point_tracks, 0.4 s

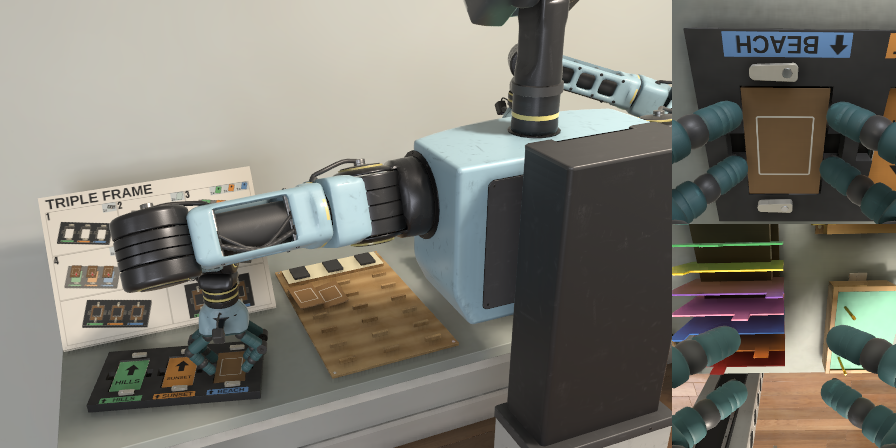R 370 -108 1327, 5 90 43, 95 -18 27, 45, tips 19 -30 115, 19 30 115, -19 30 115, -19 -30 115. L -186 253 1151, 5 93 37, -100 7 -4, 44, tips 19 30 115, 19 -30 115, -19 -30 115, -19 30 114. Base. Camera 726, -5 -90 -42
0: (521.6, 112.2, 1.276)
1: (503.3, 172.4, 1.319)
2: (531.1, 167.5, 1.336)
3: (0.019, -0.030, 0.115)
4: (0.019, 0.030, 0.115)
5: (-0.019, 0.030, 0.115)
6: (-0.019, -0.030, 0.115)
10: (221.7, 306.8, 1.107)
11: (211.3, 368.3, 1.150)
12: (247.5, 365.6, 1.152)
13: (0.019, 0.030, 0.115)
14: (0.019, -0.030, 0.115)
15: (-0.019, -0.030, 0.115)
16: (-0.019, 0.030, 0.114)
base: (0.000, 0.000, 0.000)

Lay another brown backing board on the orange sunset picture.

0: (521.7, 112.1, 1.276)
1: (503.4, 172.4, 1.319)
2: (531.1, 167.5, 1.336)
5: (-0.019, 0.031, 0.115)
6: (-0.019, -0.030, 0.114)
10: (220.7, 302.5, 1.103)
11: (210.1, 364.5, 1.146)
12: (247.0, 361.7, 1.148)
14: (0.019, -0.030, 0.114)
16: (-0.019, 0.030, 0.115)
